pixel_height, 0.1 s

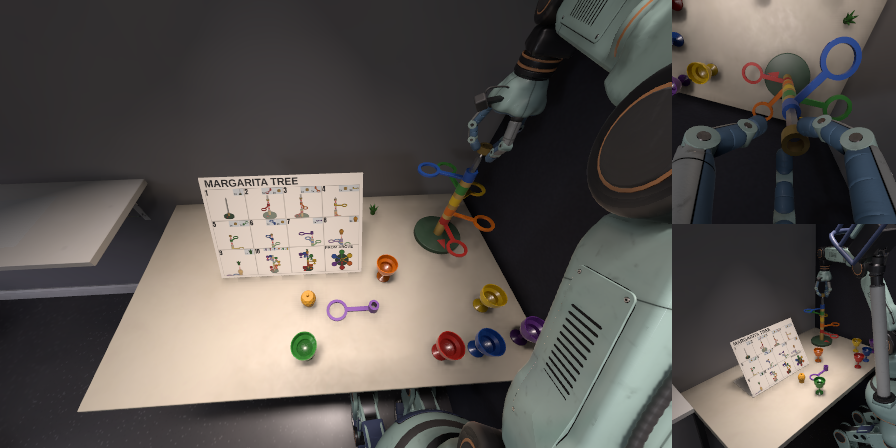R 340 312 461, 0 100 0, 17 0 99, 32, tips 0 -27 147, 20 11 147, -19 12 147. Base. Camera 666, 0 79 62, 100 0 0

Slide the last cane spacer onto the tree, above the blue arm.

R484153337500500500496i497499499m503500499 B500500500
